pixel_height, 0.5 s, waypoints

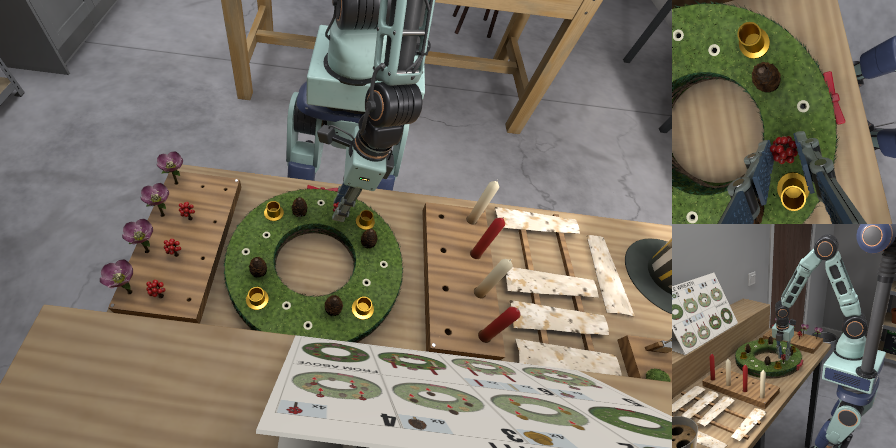R 58 664 487, -20 98 1, 7 0 100, 29. Base. Camera 716, 6 83 55, 100 -7 0

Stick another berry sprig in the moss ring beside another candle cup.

R341203061500500500519
